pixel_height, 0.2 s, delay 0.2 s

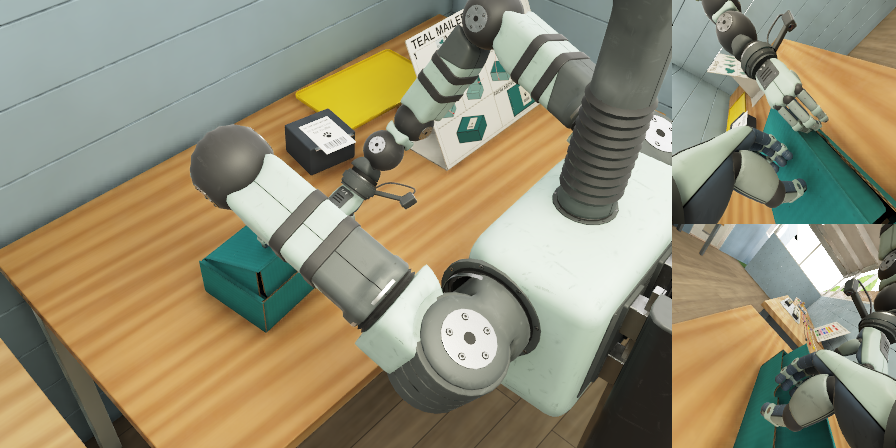R -14 901 849, -17 97 -17, -76 -24 -60, 28, tips 13 19 104, 18 59 105, 4 60 105, -11 59 102. L -110 863 848, -5 100 -7, -58 -9 -81, 27, tips 12 -19 104, 17 -59 105, 3 -60 105, -10 -60 102. Base. Camera 1010, 0 70 71, 100 0 0

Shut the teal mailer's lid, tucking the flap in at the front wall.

R349236126500501500501t500500500i500500500m499500500r499502500 L278251113499500500501t500500501i502497501m500500500r500500500 B500500500
